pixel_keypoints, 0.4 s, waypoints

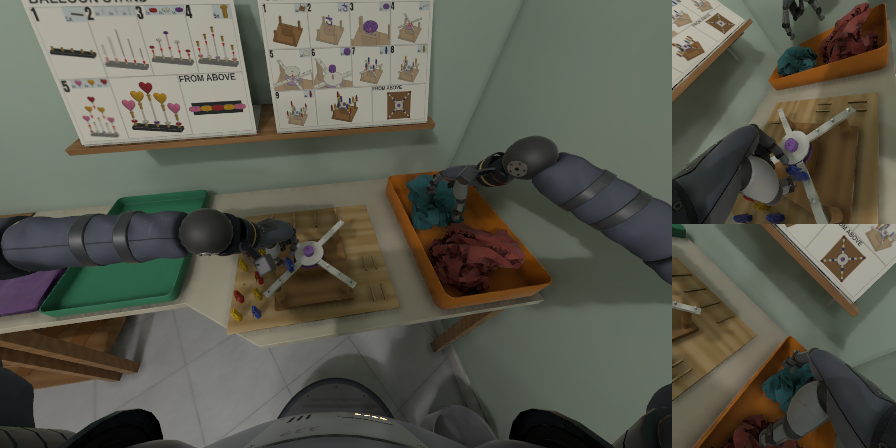R 286 -57 597, -1 66 75, -32 -72 62, 92, tips 15 -7 124, 24 101 125, 6 100 125, -10 40 66, -21 40 60. L -119 79 542, 3 65 76, -59 63 -51, 7, tips 15 -30 124, 16 -63 125, 7 -42 71, -10 -40 65, -22 -39 59. Base. Head 0 49. Camera 633, 0 -66 -75

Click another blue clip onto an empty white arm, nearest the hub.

R625409500620490495592446504t500500500m500500500l500500500 L425487511433543507445530509t500500500i500500500m500499502r500500500l500500500 B500500500
